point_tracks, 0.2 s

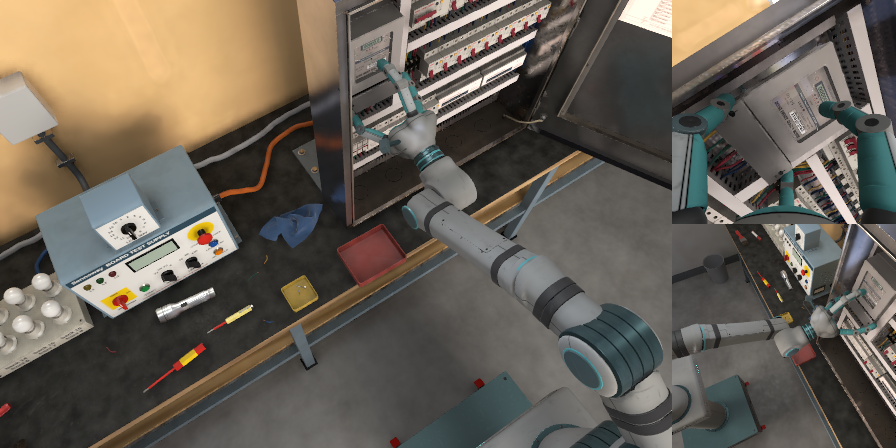R 92 -300 1053, -52 -83 18, 78 -55 -29, 143, tips 0 -86 183, 56 32 182, -78 52 182. Camera 2040, -4 -47 -88
0: (408.0, 128.8, 1.031)
1: (347.8, 107.8, 1.076)
2: (408.7, 60.1, 1.029)
3: (0.000, -0.086, 0.183)
4: (0.056, 0.032, 0.182)
5: (-0.078, 0.052, 0.182)

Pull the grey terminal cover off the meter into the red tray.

0: (411.4, 132.0, 1.026)
1: (353.6, 108.4, 1.069)
2: (409.4, 65.1, 1.026)
3: (0.000, -0.064, 0.185)
5: (-0.059, 0.033, 0.186)
